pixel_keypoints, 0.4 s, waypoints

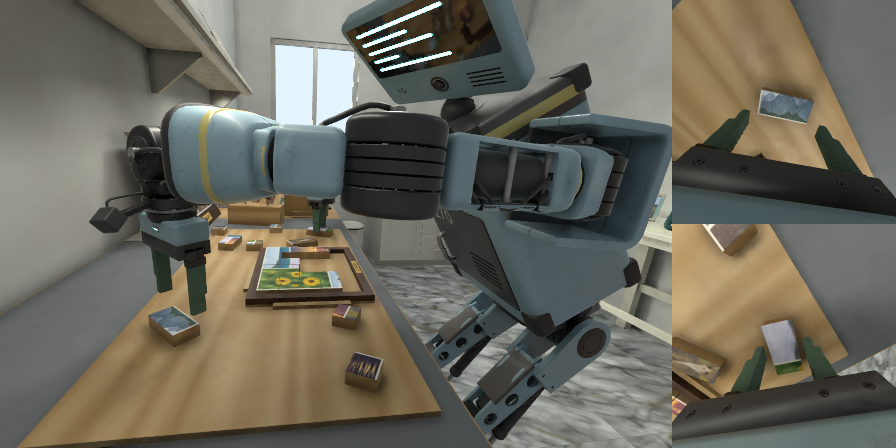R -53 7 987, -4 97 24, 27 -22 94, 52. L -237 106 464, -4 97 25, -79 -18 59, 92. Base. Camera 291, 4 -97 -25

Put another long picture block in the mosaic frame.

R484448501479508501486500501 L337489500328587500364622500
